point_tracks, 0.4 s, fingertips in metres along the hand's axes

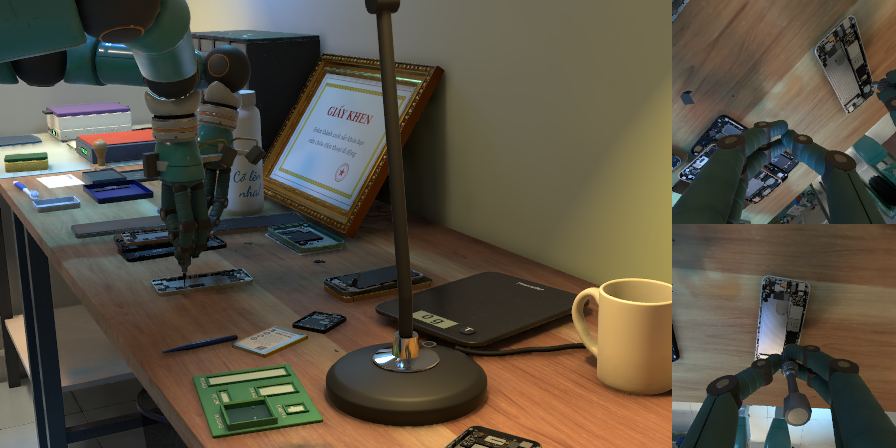R -205 31 1247, 3 97 25, 55 19 -81, 3, tips 0 -10 145, 12 9 146, -12 13 146. L -206 0 1389, -18 98 1, -34 -5 -94, 0, tips 0 6 145, 12 -4 146, -12 -3 146. Base. Camera 391, -2 -97 -25
0: (176.4, 158.0, 1.218)
1: (179.2, 244.1, 1.257)
2: (186.4, 247.8, 1.238)
3 thumb: (0.000, -0.010, 0.145)
4 index: (0.012, 0.009, 0.146)
5 middle: (-0.012, 0.013, 0.146)
10: (212.0, 143.9, 1.388)
11: (194.4, 222.3, 1.380)
12: (200.8, 223.0, 1.399)
13 thumb: (0.000, 0.006, 0.145)
14 index: (0.012, -0.004, 0.146)
15 middle: (-0.012, -0.003, 0.146)
base: (0.000, 0.000, 0.000)

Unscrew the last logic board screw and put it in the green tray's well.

0: (176.7, 159.3, 1.218)
1: (179.8, 245.6, 1.256)
2: (186.0, 248.7, 1.240)
3 thumb: (0.000, 0.010, 0.135)
4 index: (0.012, -0.001, 0.142)
5 middle: (-0.012, -0.009, 0.136)
10: (212.1, 143.9, 1.388)
11: (194.5, 222.3, 1.380)
12: (200.9, 223.0, 1.399)
13 thumb: (0.000, 0.004, 0.144)
14 index: (0.012, -0.002, 0.145)
15 middle: (-0.012, -0.002, 0.146)
